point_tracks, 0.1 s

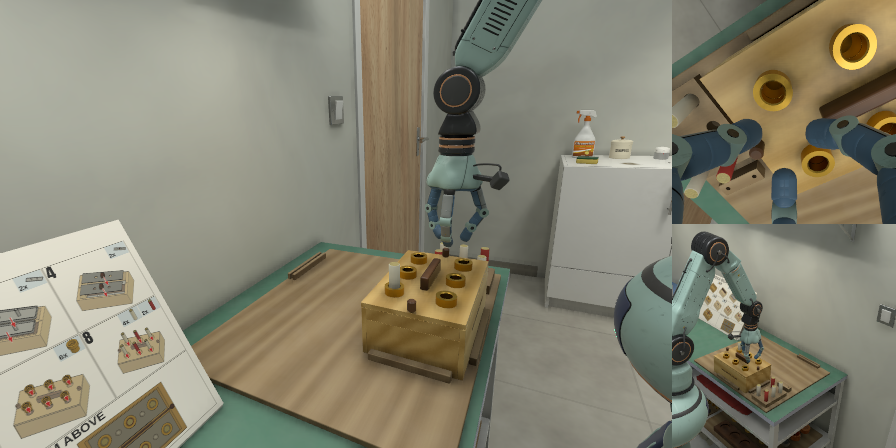R 214 20 684, 4 95 30, -100 4 -2, 34, tips 0 -25 146, 22 12 146, -22 13 147. Base. Camera 399, -5 -95 -30
0: (454.1, 169.4, 0.647)
1: (464.6, 233.1, 0.684)
2: (435.7, 234.4, 0.683)
3: (0.000, -0.025, 0.146)
4: (0.022, 0.012, 0.146)
5: (-0.022, 0.013, 0.147)
base: (0.000, 0.000, 0.000)

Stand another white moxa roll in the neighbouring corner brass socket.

0: (468.7, 169.8, 0.681)
1: (478.8, 230.4, 0.717)
2: (451.2, 231.9, 0.716)
4: (0.022, 0.013, 0.146)
